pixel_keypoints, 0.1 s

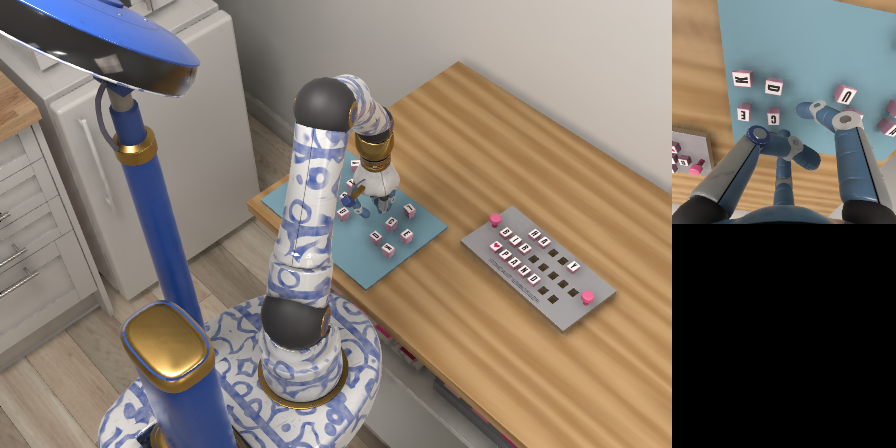R 88 -23 1906, 7 65 75, -35 -69 63, 36, tips 0 29 102, 21 12 147, -22 12 147. Base. Camera 1513, -5 -64 -76

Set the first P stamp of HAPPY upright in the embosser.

R511408511518483510508452512t500499499i500500500m500500500 B500500500
